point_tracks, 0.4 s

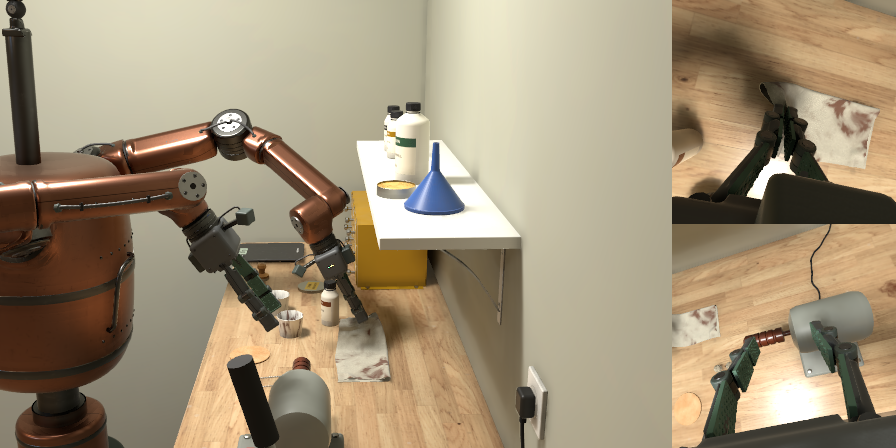R -120 153 1375, 58 78 24, 2 29 -96, 71. L 57 213 1830, 44 86 25, 0 28 -96, 3. Camera 811, -1 -96 -28
0: (226.2, 257.3, 1.345)
1: (269.1, 299.2, 1.418)
2: (265.7, 319.3, 1.331)
10: (336.7, 269.8, 1.800)
11: (359.2, 314.5, 1.819)
12: (358.9, 310.7, 1.841)

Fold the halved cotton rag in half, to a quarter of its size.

0: (226.1, 257.5, 1.345)
1: (269.0, 299.3, 1.418)
2: (265.7, 319.5, 1.331)
10: (337.2, 275.1, 1.724)
11: (359.8, 322.2, 1.743)
12: (359.5, 317.7, 1.767)
